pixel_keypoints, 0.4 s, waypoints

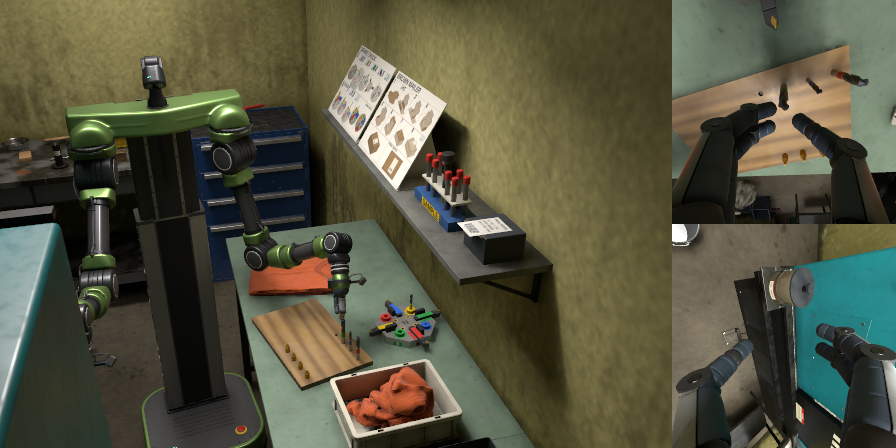R -618 466 1597, 19 95 -24, 19 -28 -94, 70, tips 0 -44 146, 12 43 147, -12 43 147. L 17 294 2144, 1 89 46, 12 45 -88, 17, tips 0 18 145, 12 -16 146, -12 -16 147. Base. Camera 1386, -1 -89 -46

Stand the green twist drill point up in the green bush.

R247707500254779502248779498t500499500i500501500m500501500 L504612515505659517503653513t500501500i500500500m500500500 B500500500
